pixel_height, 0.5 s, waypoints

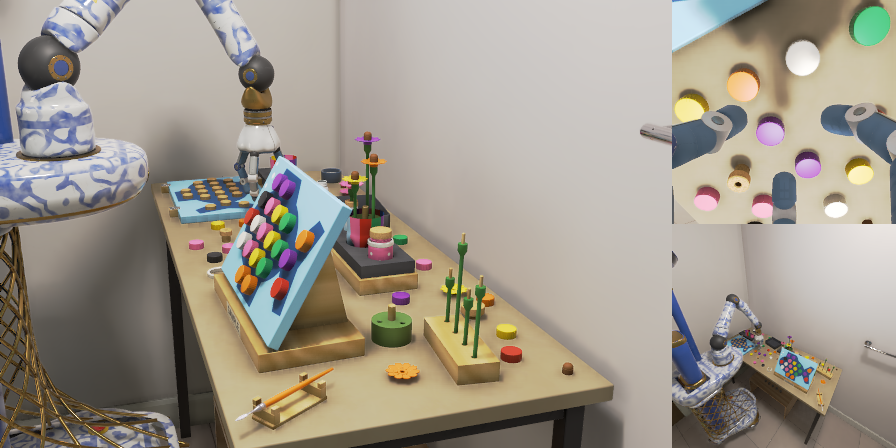R -168 448 1659, -1 100 2, 78 2 -62, 55, tips 0 -36 147, 31 18 147, -30 18 146. Base. Camera 535, 0 30 95, 100 1 0

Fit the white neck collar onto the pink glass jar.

R234221074499522500499t500500500i500500500m500500500
